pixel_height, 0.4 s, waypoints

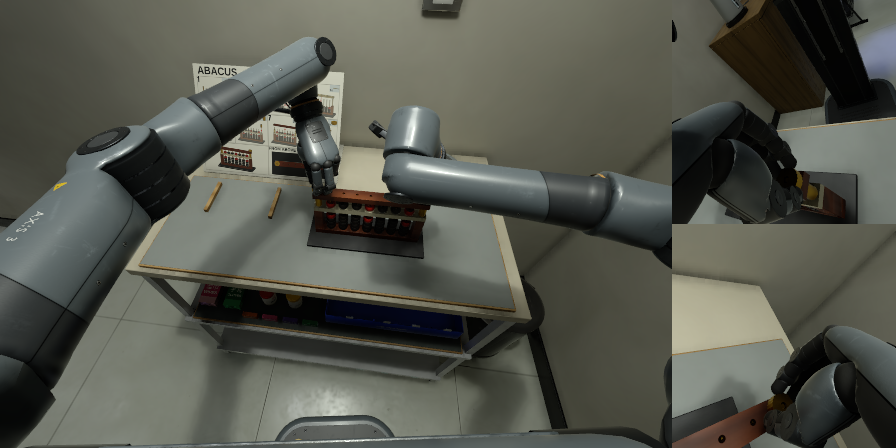R 194 456 437, 0 100 1, 87 -1 50, 17, tips 18 30 123, 25 62 124, 6 64 124, -14 43 56. L -43 454 465, -1 100 0, -48 0 88, 17, tips 17 -30 123, 25 -64 125, 6 -64 124, -14 -43 57. Camera 634, 0 79 62, 100 0 0

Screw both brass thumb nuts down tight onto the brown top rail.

R427193180500484500505t500498500i500503500m500503500r500500501 L315182181500472500505t500503500i500497500m500497500r500500499
